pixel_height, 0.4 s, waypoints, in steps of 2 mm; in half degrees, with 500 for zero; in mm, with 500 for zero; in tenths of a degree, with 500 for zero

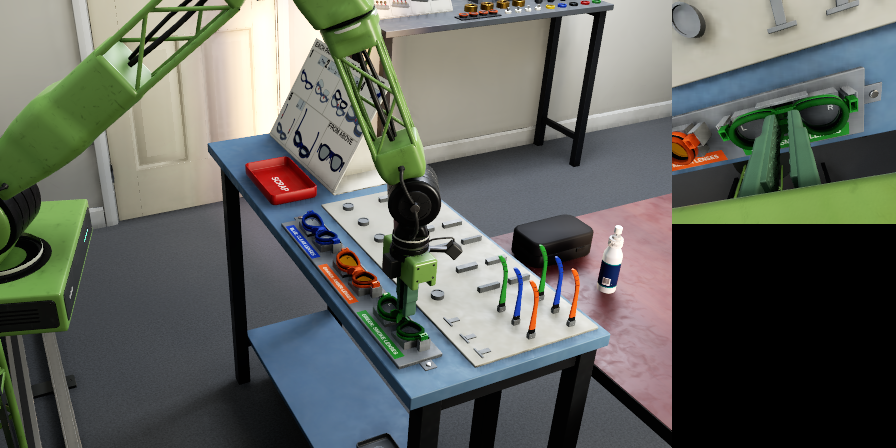R 132 818 1141, 0 100 0, 41 0 -91, 11. Base. Camera 1705, 0 49 87, 100 -1 0

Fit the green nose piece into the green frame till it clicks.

R405316439500500500496 B500500500
